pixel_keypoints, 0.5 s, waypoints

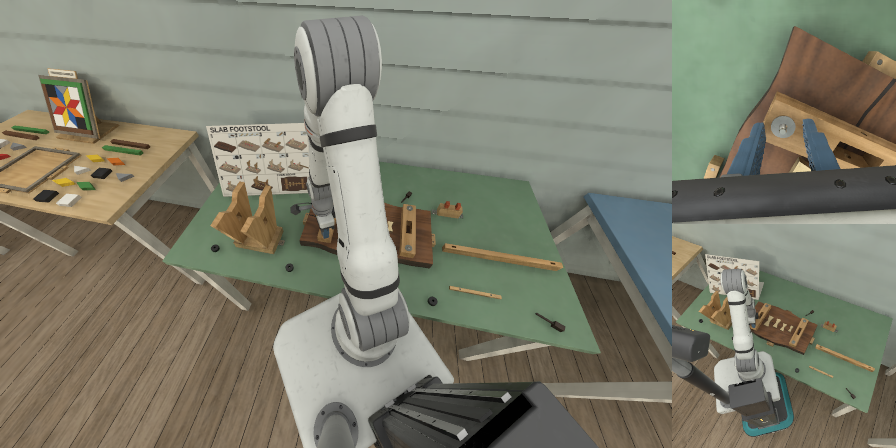R -43 23 827, 0 58 81, -31 -77 56, 37. Base. Camera 777, 0 -58 -81

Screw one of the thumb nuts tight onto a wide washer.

R441416370451467385445450387 B500500500
